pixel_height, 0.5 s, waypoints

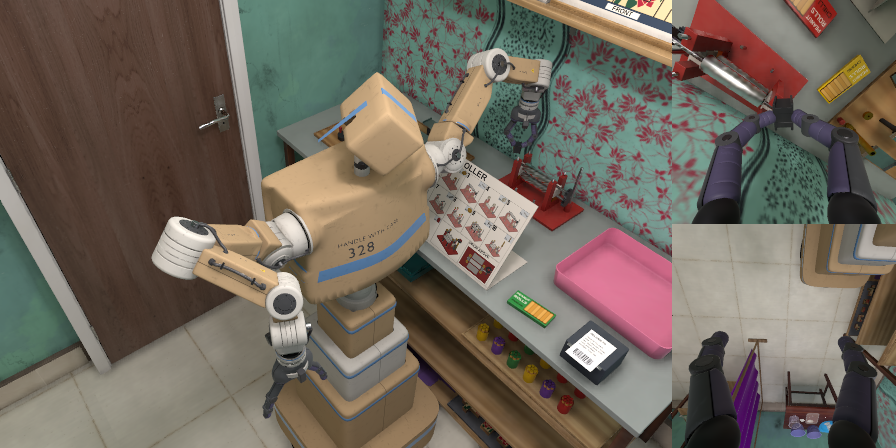R -105 1115 628, 0 100 0, 80 0 60, 126, tips 0 -74 146, 0 74 147. L 601 1133 1562, 0 100 0, -97 0 24, 16, tips 0 16 145, 0 -16 146. Base. Camera 1345, -1 69 72, 100 2 0

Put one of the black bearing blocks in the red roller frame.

R296393229500500500500 L554157209501564500485t500469482i500546468 B500500500
